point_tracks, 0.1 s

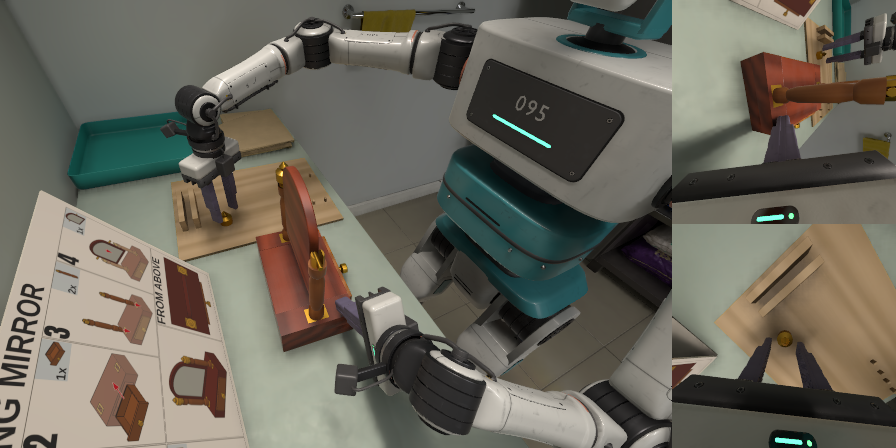R -270 -33 749, -6 71 70, 42 -62 66, 46. L 15 146 551, -38 -9 92, -21 -96 -18, 0. Base. Camera 1367, 6 -71 -70
0: (213.3, 168.0, 0.665)
1: (214.7, 217.5, 0.728)
2: (232.7, 201.6, 0.771)
10: (377.0, 332.4, 0.440)
11: (342.0, 299.3, 0.549)
12: (344.3, 309.5, 0.553)
base: (0.000, 0.000, 0.000)

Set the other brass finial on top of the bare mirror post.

0: (215.0, 175.9, 0.680)
1: (216.3, 223.7, 0.743)
2: (233.8, 207.8, 0.786)
10: (375.2, 334.1, 0.447)
11: (341.5, 302.4, 0.557)
12: (343.9, 312.5, 0.560)
